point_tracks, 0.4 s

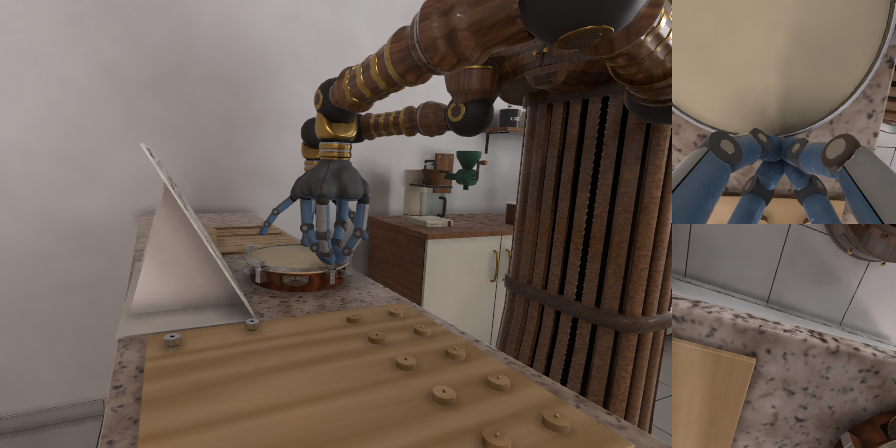R -62 39 1081, -4 99 12, -7 12 -99, 195, tips 0 -137 159, 138 0 162, 0 139 161, -138 0 162. L -8 58 755, -4 99 16, 32 -14 94, 0, tips 0 8 178, 11 -1 178, -1 -12 178, -12 0 178. Base. Camera 1121, 3 -99 -16
0: (313.6, 193.4, 1.066)
1: (316.8, 231.7, 1.188)
2: (306.8, 244.3, 0.974)
3: (0.000, -0.137, 0.159)
4: (0.138, 0.000, 0.162)
5: (0.000, 0.139, 0.161)
6: (-0.138, 0.000, 0.162)
10: (333.0, 190.6, 0.736)
11: (332.5, 252.4, 0.765)
12: (329.0, 254.6, 0.746)
13: (0.000, 0.008, 0.178)
14: (0.011, -0.001, 0.178)
15: (-0.001, -0.012, 0.178)
16: (-0.012, 0.000, 0.178)
base: (0.000, 0.000, 0.000)

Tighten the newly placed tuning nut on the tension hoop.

0: (313.2, 194.6, 1.063)
1: (316.7, 231.4, 1.188)
2: (306.9, 246.8, 0.976)
3: (0.000, -0.138, 0.159)
4: (0.139, 0.000, 0.162)
5: (0.001, 0.131, 0.166)
10: (332.4, 195.4, 0.737)
11: (334.9, 257.6, 0.761)
12: (325.4, 258.4, 0.752)
13: (0.000, -0.009, 0.167)
14: (-0.014, 0.000, 0.161)
15: (0.000, 0.013, 0.162)
16: (0.013, 0.000, 0.161)
